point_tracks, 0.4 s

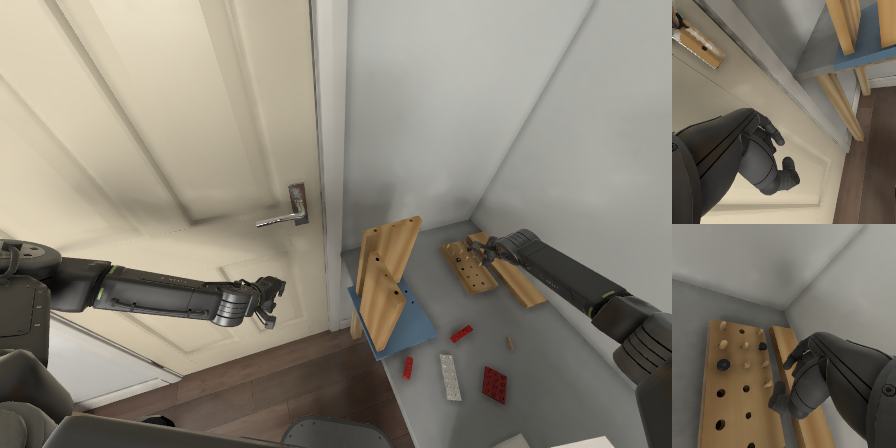R 466 108 762, 0 68 73, 47 -64 60, 10, tips 14 24 90, 15 55 92, 5 37 62, -8 33 55, -18 33 50. L -162 212 668, 0 67 74, -36 69 -63, 10, tips 14 -24 90, 14 -56 92, 6 -36 63, -8 -33 56, -18 -33 50. Base. Camera 1457, 0 -68 -73
0: (502.7, 232.3, 0.674)
1: (482.9, 260.8, 0.753)
2: (483.8, 253.9, 0.771)
3: (0.014, 0.024, 0.090)
4: (0.015, 0.055, 0.092)
5: (0.005, 0.037, 0.062)
6: (-0.008, 0.033, 0.055)
7: (-0.018, 0.033, 0.050)
10: (267.0, 278.0, 0.579)
11: (273.3, 305.0, 0.658)
12: (278.8, 295.3, 0.677)
13: (0.014, -0.024, 0.090)
14: (0.014, -0.056, 0.092)
15: (0.006, -0.036, 0.063)
16: (-0.008, -0.033, 0.056)
17: (-0.018, -0.033, 0.050)
base: (0.000, 0.000, 0.000)

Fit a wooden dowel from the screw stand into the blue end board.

0: (500.1, 236.3, 0.686)
1: (480.8, 264.0, 0.765)
2: (481.8, 257.1, 0.783)
3: (0.014, 0.023, 0.090)
4: (0.014, 0.056, 0.092)
5: (0.005, 0.037, 0.063)
7: (-0.017, 0.033, 0.050)
10: (267.0, 278.0, 0.579)
11: (273.3, 304.9, 0.658)
12: (278.8, 295.4, 0.677)
17: (-0.017, -0.033, 0.050)
